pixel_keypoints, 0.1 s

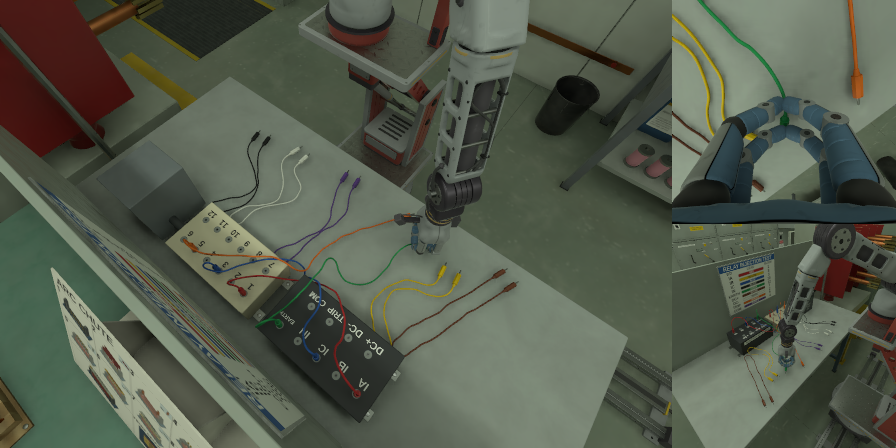R 218 49 859, -1 46 89, 1 -89 46, 0, tips 18 -6 148, 18 5 145, -18 7 144, -18 -3 143. Base. Camera 830, 1 -45 -89

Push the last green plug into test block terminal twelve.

R586476473575520475575509475t500520489i500476486m500481490r500519489 B500500500
